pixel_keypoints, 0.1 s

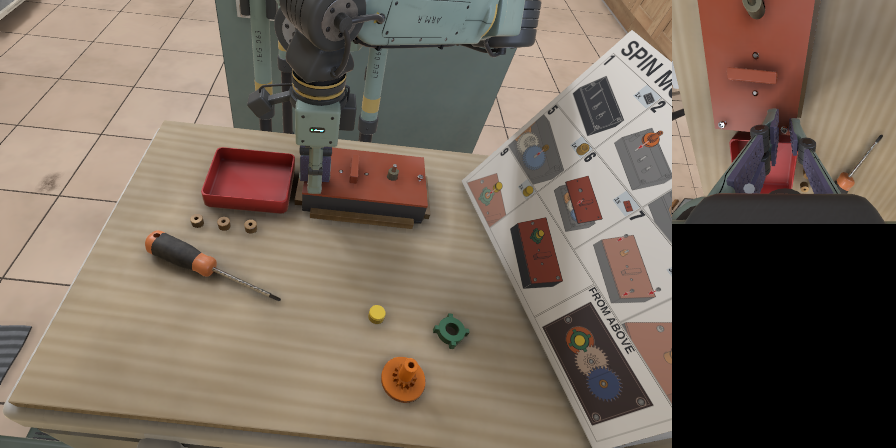R -31 -69 615, -7 62 78, 1 78 -63, 14. Base. Camera 516, 7 -63 -78

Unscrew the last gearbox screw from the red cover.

R480329497483421496471441498
